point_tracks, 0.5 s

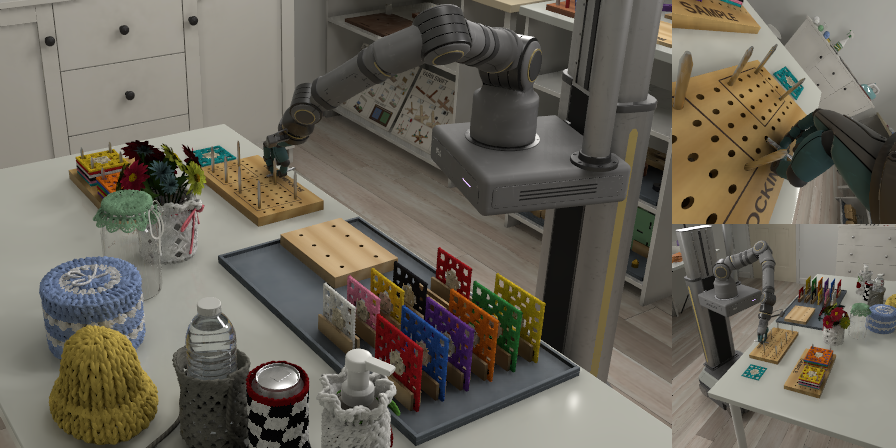R -124 -100 1984, -2 89 45, -54 -39 75, 0, tips 15 33 90, 15 47 92, 5 37 57. Base. Camera 828, 1 -89 -45
0: (274.6, 120.4, 1.930)
1: (277.7, 176.5, 1.977)
2: (273.0, 173.1, 1.992)
3: (0.015, 0.033, 0.090)
4: (0.015, 0.047, 0.092)
5: (0.005, 0.037, 0.057)
base: (0.000, 0.000, 0.000)

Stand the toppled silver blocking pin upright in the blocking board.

0: (274.5, 120.8, 1.931)
1: (279.0, 177.8, 1.973)
2: (271.6, 172.6, 1.996)
3: (0.015, 0.023, 0.090)
4: (0.014, 0.059, 0.091)
5: (0.005, 0.037, 0.059)
